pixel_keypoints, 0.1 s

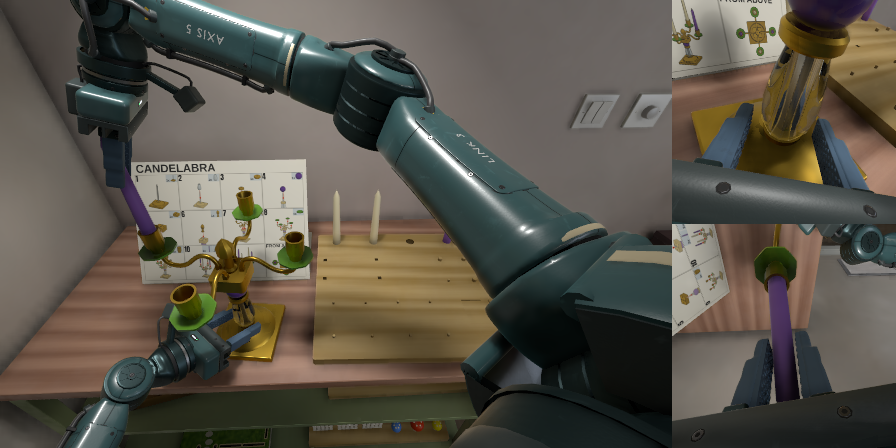R -305 -71 417, -34 80 49, 27 58 -76, 22. L -187 197 604, 58 -19 79, 79 37 -48, 54. Base. Head -35 37. Camera 566, 0 -80 -61

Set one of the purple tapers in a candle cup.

R282292502289411512278437489 L351692504419659507398632502 B500500500
